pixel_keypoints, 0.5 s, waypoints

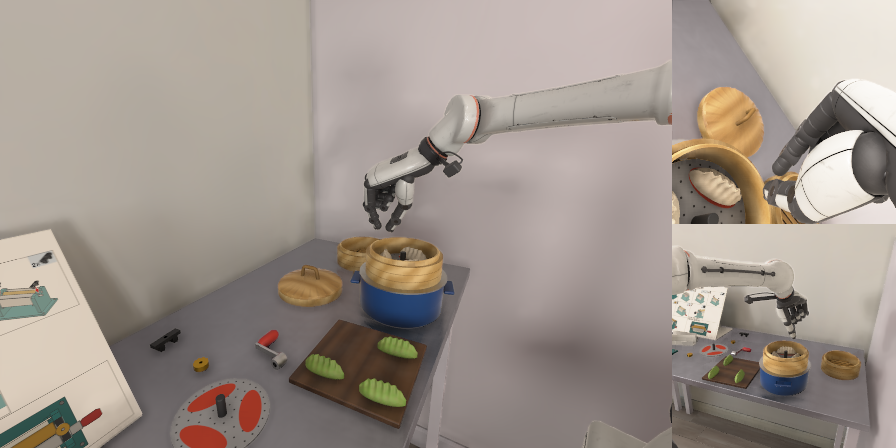R 117 -2 756, -1 82 58, -95 -18 25, 0, tips 22 52 177, 23 81 179, 9 62 105, -14 58 93, -31 56 84. Base. Camera 428, 0 -96 -29

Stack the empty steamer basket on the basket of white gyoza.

R537438675539496656533495655t500500500i500500500m500500500r500500500l501500501 B500500500
